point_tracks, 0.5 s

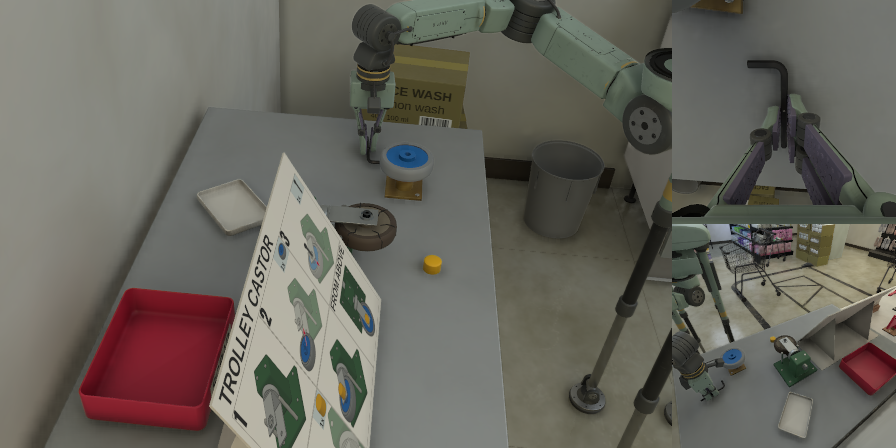R 65 -166 1493, -3 78 62, -100 -3 -2, 6. Base. Camera 1653, 3 -77 -63
0: (371.1, 88.5, 1.418)
1: (373.7, 141.6, 1.493)
2: (360.8, 141.2, 1.493)
base: (0.000, 0.000, 0.000)

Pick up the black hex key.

0: (379.8, 69.3, 1.411)
1: (367.0, 127.4, 1.468)
2: (357.3, 125.0, 1.465)
